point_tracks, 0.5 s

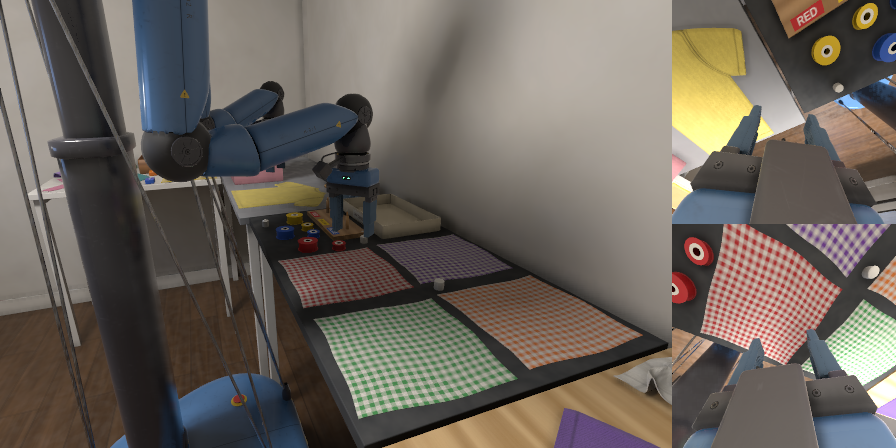R 35 6 789, 2 95 32, 86 15 -49, 63. L -196 -187 1246, 0 94 33, -33 31 -89, 63. Base. Camera 1151, -1 -95 -32
0: (351.8, 168.3, 0.750)
1: (334.7, 223.1, 0.809)
2: (370.0, 229.4, 0.768)
10: (272.6, 127.6, 1.207)
11: (268.5, 167.7, 1.209)
12: (280.5, 163.3, 1.283)
base: (0.000, 0.000, 0.000)

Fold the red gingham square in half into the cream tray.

0: (353.7, 167.0, 0.733)
1: (334.8, 224.5, 0.783)
2: (373.0, 228.0, 0.760)
10: (284.2, 129.4, 1.122)
11: (277.8, 172.3, 1.128)
12: (294.5, 167.9, 1.192)
